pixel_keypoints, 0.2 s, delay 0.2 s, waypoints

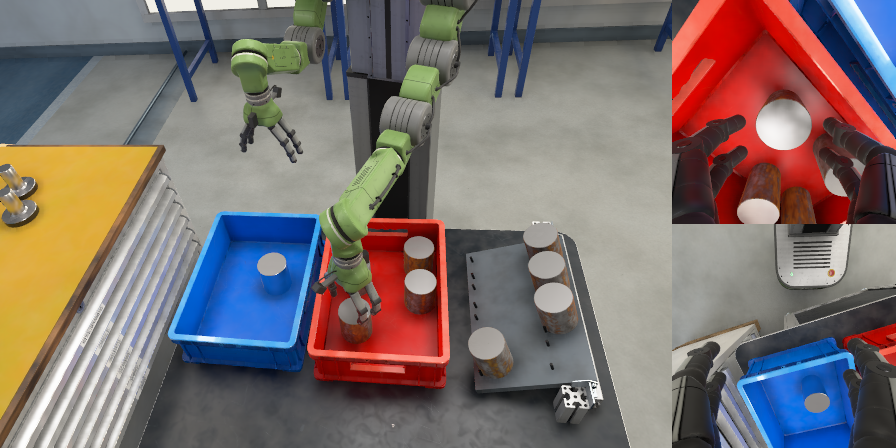R -169 -197 1294, 10 68 73, 91 23 -34, 126, tips 18 -74 147, 18 74 147, -18 74 147, -18 -74 147. L 38 171 1102, 9 68 72, -61 -54 58, 79, tips 18 48 147, 18 -47 147, -18 -48 147, -18 48 147. Base. Camera 1798, -10 -68 -73

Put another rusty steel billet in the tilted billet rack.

R425329500 L513584534505613529530650534t500496500i500504500m500504500r500497500 B500500500
